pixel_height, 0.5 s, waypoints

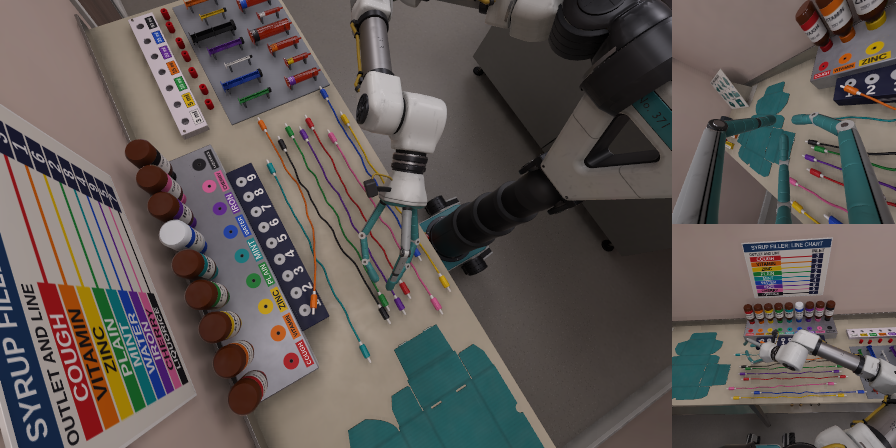R 135 589 54, -11 47 -88, -5 88 48, 28, tips 0 -21 199, 18 10 199, -17 10 200. Base. Camera 784, 6 96 26, 100 -7 0

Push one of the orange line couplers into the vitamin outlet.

R318278120527497488500t500501500i500501500m500500500
